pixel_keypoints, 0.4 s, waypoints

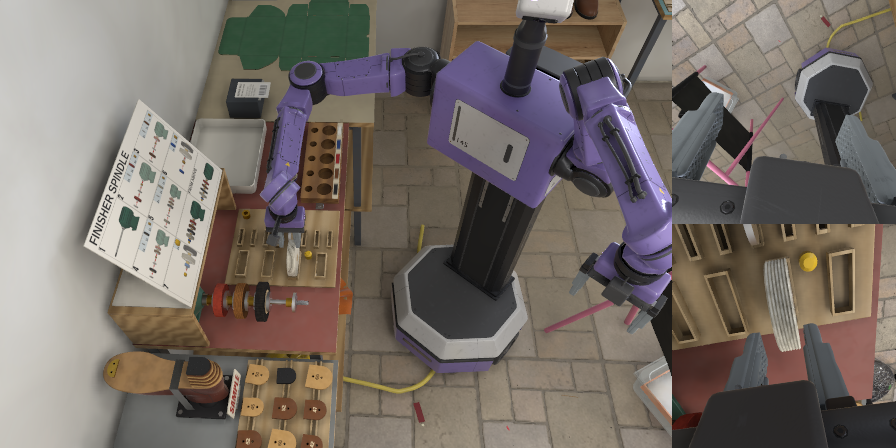R -121 44 1456, 4 58 82, 100 2 -6, 32. L 451 135 929, 4 57 82, -73 -55 42, 94. Camera 1347, -4 -57 -82

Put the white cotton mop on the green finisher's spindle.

R450499527 L796564500736589500799650500
